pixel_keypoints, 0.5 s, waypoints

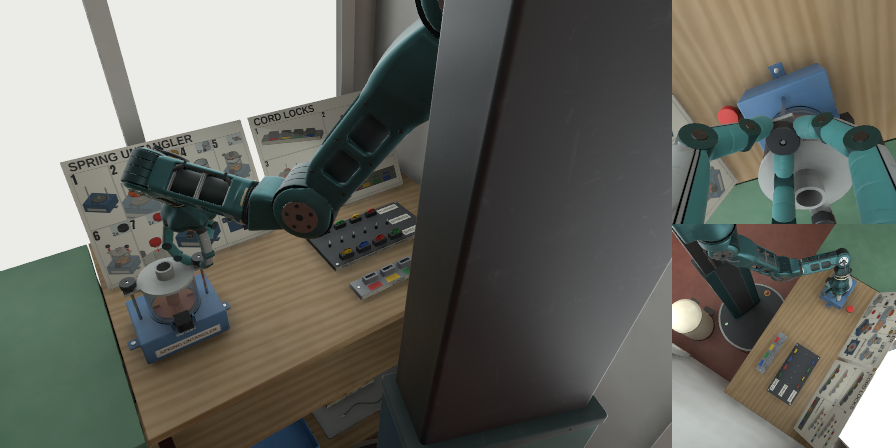R -270 66 909, 0 80 60, -33 56 -76, 23, tips 0 -20 151, 16 9 152, -18 10 152. Base. Camera 759, 0 -80 -60

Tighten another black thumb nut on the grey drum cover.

R352473500369535504357559497t500497500i503502500m496502500 B500500500
